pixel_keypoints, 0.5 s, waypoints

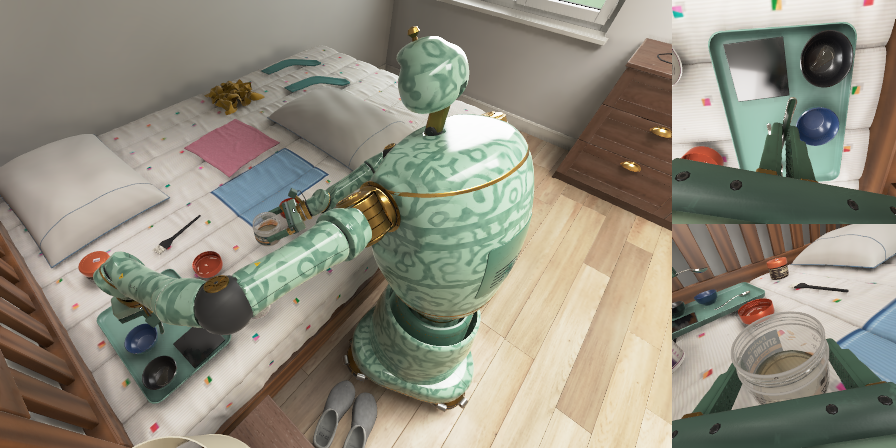R -232 13 1128, -91 42 3, -32 -73 61, 92. L -444 235 822, -6 64 76, -86 35 -37, 7. Base. Camera 923, 2 -65 -76

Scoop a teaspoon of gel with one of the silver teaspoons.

R463483503435519510430491497 L333585658341613650347607648
